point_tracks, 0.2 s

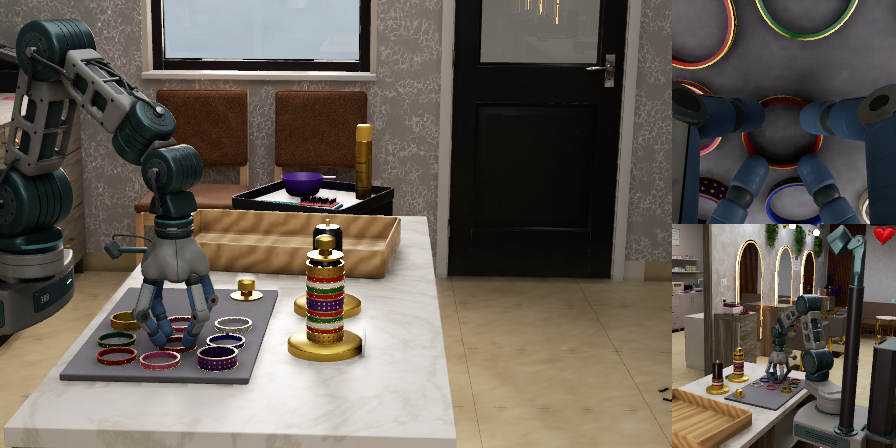R -249 172 1753, 0 97 23, 74 -15 66, 40, tips 0 -31 156, 29 0 155, 0 28 155, -29 0 155. Base. Camera 1494, 0 -97 -23
0: (174.0, 258.5, 1.726)
1: (160.0, 336.8, 1.734)
2: (192.0, 328.6, 1.773)
3: (0.000, -0.031, 0.156)
4: (0.029, 0.000, 0.155)
5: (0.000, 0.028, 0.155)
6: (-0.029, 0.000, 0.155)
base: (0.000, 0.000, 0.000)

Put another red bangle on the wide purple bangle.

0: (174.5, 258.1, 1.725)
1: (164.8, 335.2, 1.738)
2: (188.2, 329.2, 1.767)
3: (0.000, -0.028, 0.155)
4: (0.022, 0.000, 0.153)
5: (0.000, 0.020, 0.153)
6: (-0.024, 0.000, 0.153)
